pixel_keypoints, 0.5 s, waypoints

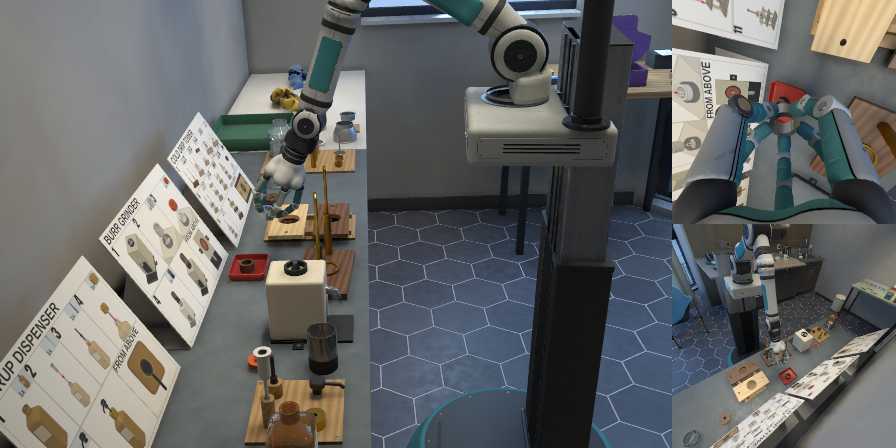R -164 -38 1757, -41 79 45, 65 60 -47, 31, tips 0 -24 146, 23 -8 146, 14 19 146, -14 19 147, -22 -8 146. Base. Camera 864, -4 -90 -43

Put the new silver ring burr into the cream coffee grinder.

R441432388422501381436511388t500512494i483506491m490486491r511485490l516507491
